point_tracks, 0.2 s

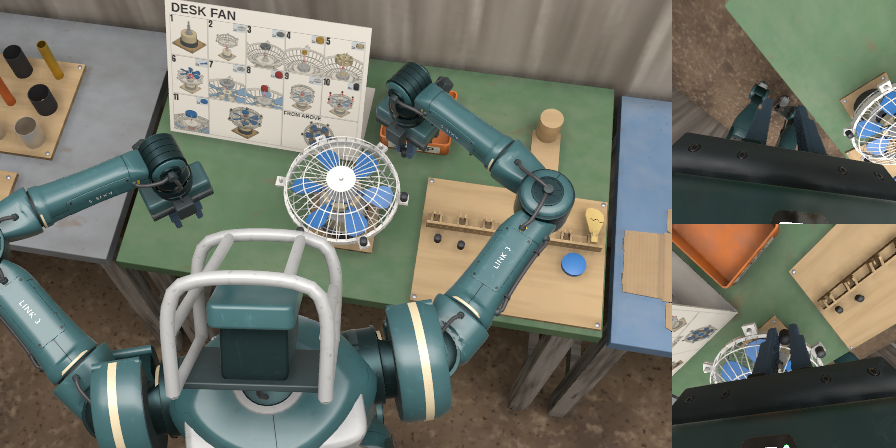R 134 -145 1621, 5 43 90, 78 55 -31, 14. L -264 -15 1509, 3 42 91, 88 -44 18, 29. Base. Camera 1574, -4 -43 -90
0: (406.9, 112.8, 1.513)
1: (398.2, 142.5, 1.626)
2: (412.4, 151.9, 1.616)
10: (172.7, 183.3, 1.401)
11: (199.0, 208.6, 1.514)
12: (173.7, 220.7, 1.505)
base: (0.000, 0.000, 0.000)

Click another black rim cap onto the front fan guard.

0: (389.6, 99.4, 1.521)
1: (384.9, 131.2, 1.633)
2: (393.0, 136.8, 1.627)
10: (172.8, 183.3, 1.401)
11: (199.1, 208.7, 1.514)
12: (173.9, 220.8, 1.506)
